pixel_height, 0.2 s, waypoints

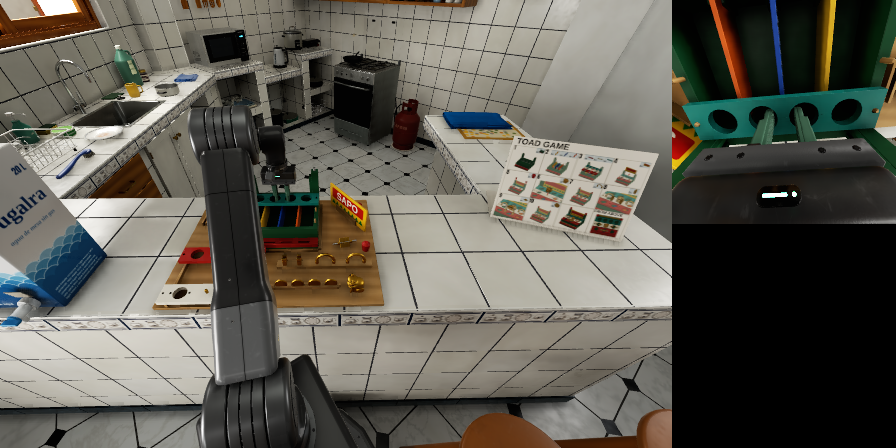R -193 580 779, 0 100 0, -100 0 -2, 28. Base. Head -32 42. Camera 675, 0 67 74, 100 0 0

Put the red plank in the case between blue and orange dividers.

R280194112500498500540 B500500500
